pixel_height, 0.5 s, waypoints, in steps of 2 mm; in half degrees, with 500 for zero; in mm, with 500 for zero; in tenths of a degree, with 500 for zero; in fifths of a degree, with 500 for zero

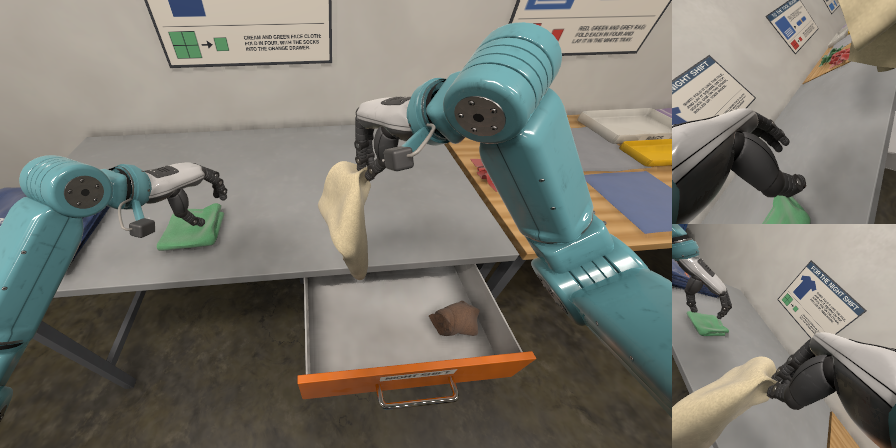R 48 252 370, -12 97 23, -46 -26 85, 1, tips 18 33 125, 22 50 126, 5 47 125. L -247 379 414, 14 96 26, -44 29 -85, 49, tips 15 -15 124, 21 -79 125, 4 -79 126. Base. Head -6 46. Camera 1406, 0 72 70, 100 0 0

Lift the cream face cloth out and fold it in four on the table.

R371153578500467501499t503540479i495471484m500488492 L217202515505523497501t500500500i500500500m500500500 B500500500 E500500
